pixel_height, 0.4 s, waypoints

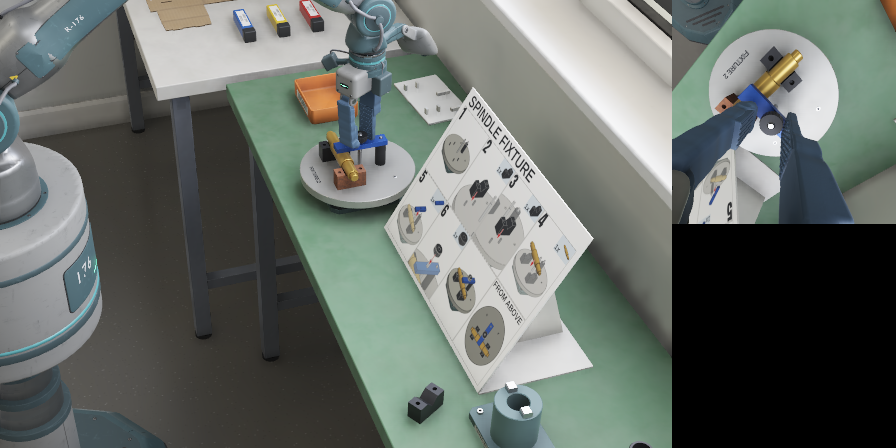R 50 1121 1703, -1 100 0, 66 0 75, 33. Base. Camera 1235, 0 62 79, 100 0 0

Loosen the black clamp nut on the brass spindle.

R367134114499584499467 B500500500
